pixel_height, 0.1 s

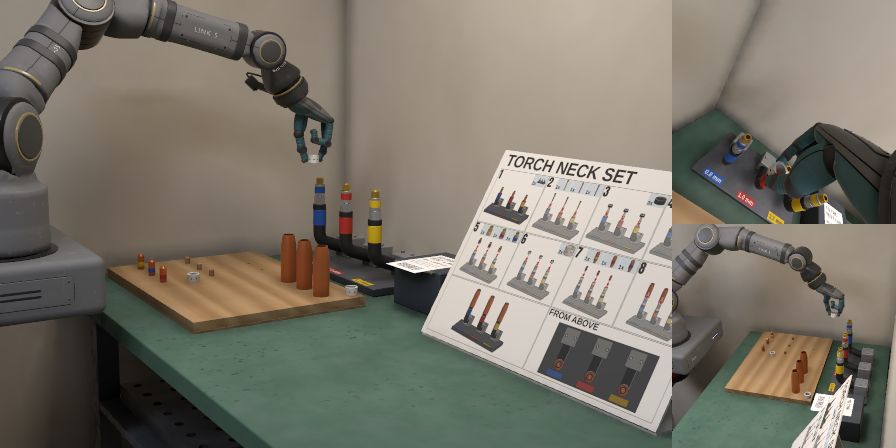R -40 172 1618, -4 100 7, 90 0 43, 7, tips 13 25 105, 13 53 106, 5 37 56. Base. Camera 396, 0 18 98, 100 -1 0

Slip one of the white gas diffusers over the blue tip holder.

R318154220501500500493t501511497i501489497m500501498
